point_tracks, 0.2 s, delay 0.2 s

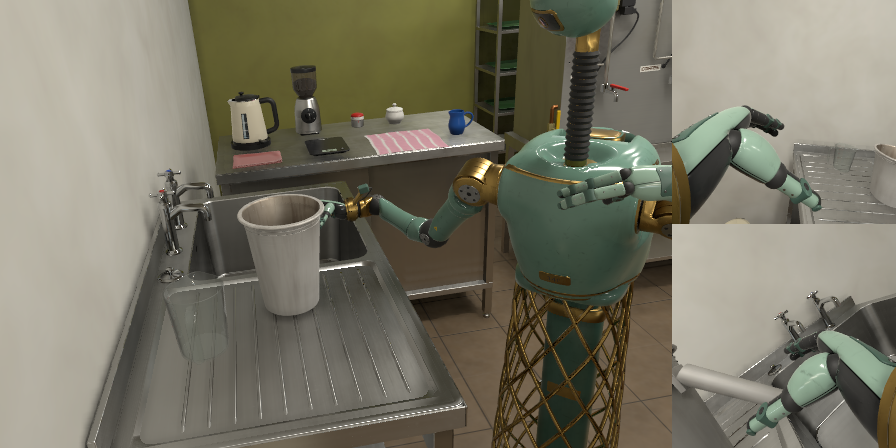R -78 -13 1471, -64 46 -61, -76 -33 56, 81, tips 13 -10 103, 18 89 104, 3 90 105. L 325 -33 733, -56 25 79, 82 1 57, 81, tips 13 10 103, 18 -89 104, 3 -89 105. Camera 1600, -7 -91 -41
0: (334.6, 198.0, 1.544)
1: (319.2, 224.4, 1.443)
2: (290.6, 211.9, 1.499)
3: (0.013, -0.010, 0.103)
4: (0.018, 0.089, 0.104)
5: (0.003, 0.090, 0.105)
10: (685.0, 166.0, 0.638)
11: (609.1, 198.2, 0.762)
12: (564.8, 195.7, 0.704)
13: (0.013, 0.010, 0.103)
14: (0.018, -0.089, 0.104)
15: (0.003, -0.089, 0.105)

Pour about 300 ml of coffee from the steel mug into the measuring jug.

0: (330.1, 206.4, 1.534)
1: (314.3, 233.6, 1.432)
2: (285.7, 220.6, 1.488)
10: (684.7, 166.4, 0.637)
11: (608.8, 198.5, 0.761)
12: (564.5, 196.0, 0.704)
